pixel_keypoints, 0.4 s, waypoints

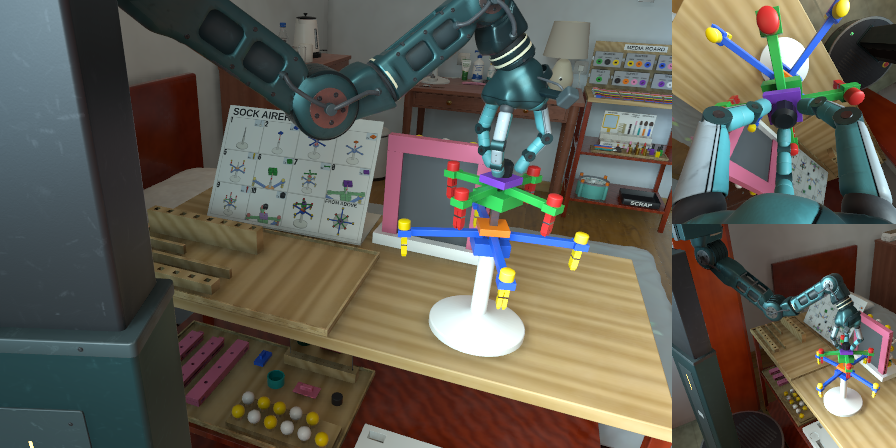R 265 -96 812, -3 91 42, -100 -3 0, 36, tips 0 -26 153, 23 13 153, -23 13 152. Base. Camera 1340, 3 -91 -42

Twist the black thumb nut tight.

R679293500680409499652407501t500505500i491495500m504498500 B500500500
